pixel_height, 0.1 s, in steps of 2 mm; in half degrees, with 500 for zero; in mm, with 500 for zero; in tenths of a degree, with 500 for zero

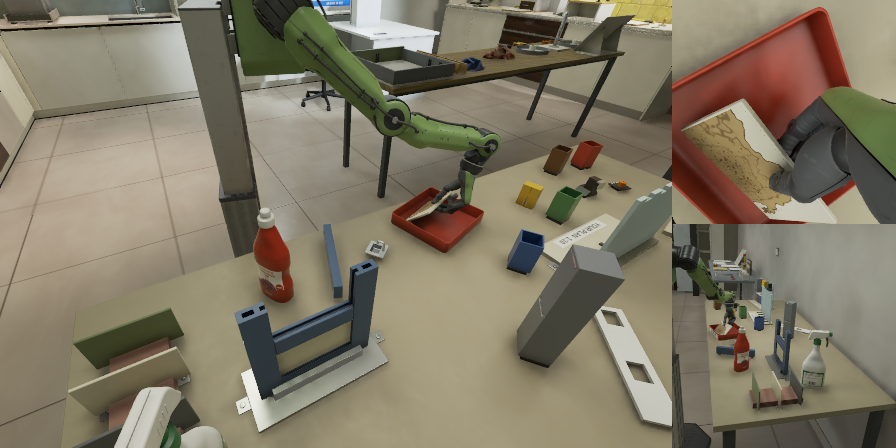R 325 576 818, -78 62 10, 53 73 -43, 2, tips 15 38 124, 24 56 126, 5 54 125, -10 43 56. Base. Camera 1517, 1 63 78, 100 -1 0

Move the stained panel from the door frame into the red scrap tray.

R436205466500500499498t500511496i499497499m500493497r500500500 B500500500
